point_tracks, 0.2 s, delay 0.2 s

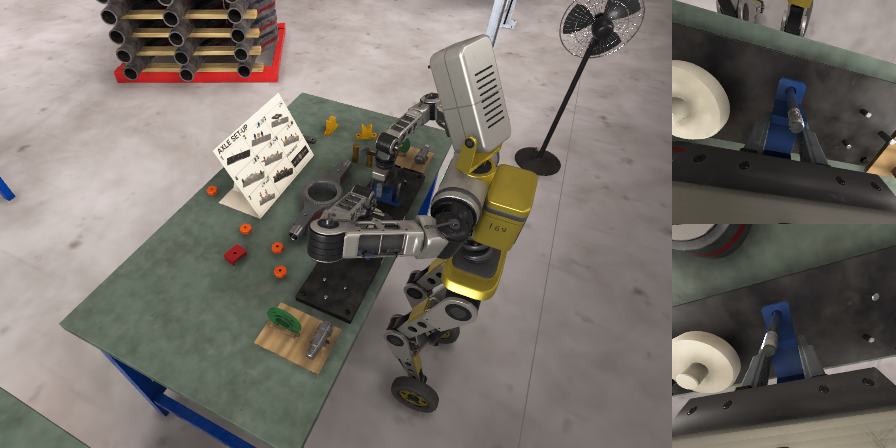R 168 -124 1499, 0 68 73, 45 -66 61, 36. L 70 62 1327, -2 67 74, -43 66 -61, 36. Base. Camera 1933, 1 -68 -74
0: (383.6, 163.5, 1.411)
1: (377.9, 193.9, 1.482)
2: (383.7, 184.7, 1.516)
10: (358.9, 217.0, 1.238)
11: (353.2, 248.1, 1.310)
12: (360.0, 236.3, 1.344)
base: (0.000, 0.000, 0.000)

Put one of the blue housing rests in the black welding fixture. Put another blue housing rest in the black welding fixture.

0: (383.3, 169.9, 1.432)
1: (378.2, 198.7, 1.506)
2: (382.8, 191.2, 1.534)
10: (358.3, 223.5, 1.258)
11: (353.4, 252.7, 1.333)
12: (358.9, 243.0, 1.361)
